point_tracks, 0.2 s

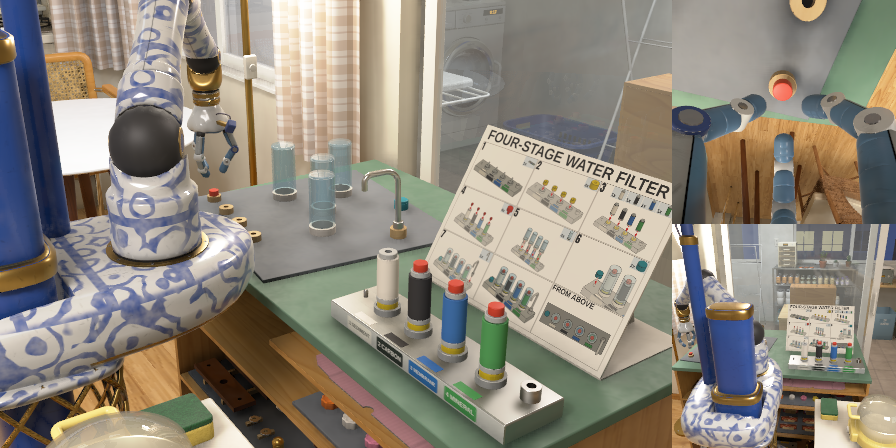R -283 -127 1804, 1 92 38, -98 8 -18, 34, tips 0 -25 146, 21 13 146, -22 12 146. Base. Camera 659, -1 -92 -38
0: (206.7, 115.2, 1.758)
1: (222.2, 166.0, 1.809)
2: (198.3, 167.7, 1.799)
3: (0.000, -0.025, 0.146)
4: (0.021, 0.013, 0.146)
5: (-0.022, 0.012, 0.146)
base: (0.000, 0.000, 0.000)

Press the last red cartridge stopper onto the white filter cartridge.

0: (207.2, 116.1, 1.760)
1: (222.8, 166.8, 1.811)
2: (198.8, 168.5, 1.801)
4: (0.022, 0.012, 0.146)
5: (-0.021, 0.013, 0.146)
